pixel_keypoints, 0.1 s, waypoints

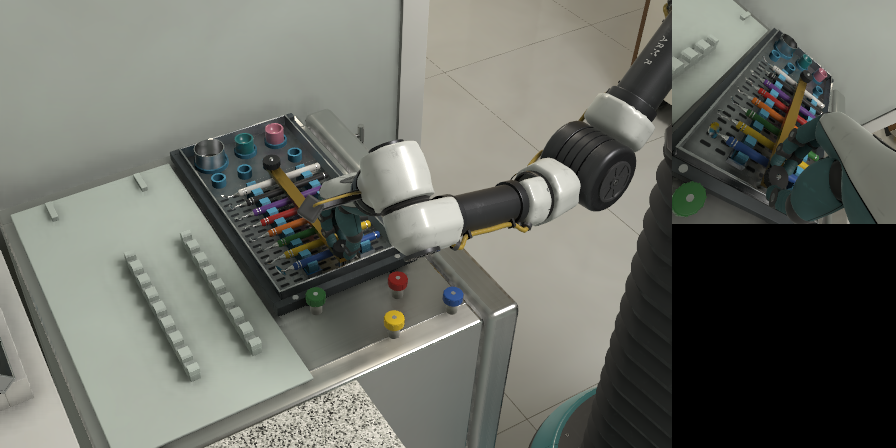R 9 26 1244, 0 73 69, -45 -61 65, 17, tips 15 29 124, 24 61 125, 6 60 125, -10 43 56, -22 42 51. Base. Camera 901, -1 -75 -67

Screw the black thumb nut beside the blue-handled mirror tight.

R506425499509534503501518495t504513497i499493498m500494498r500500500l501499501 B500499500
